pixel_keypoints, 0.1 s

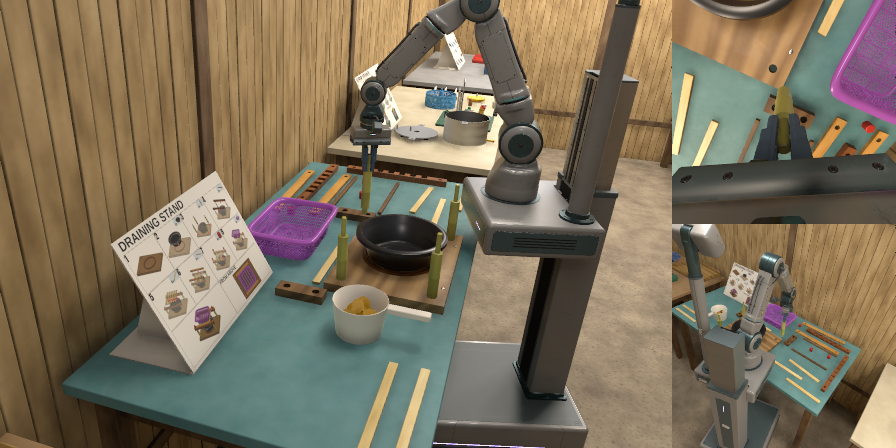R 95 -168 1693, -5 90 43, -98 5 -21, 11. Base. Camera 771, 4 -90 -43

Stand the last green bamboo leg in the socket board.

R542359484542419484536420485 B500500500
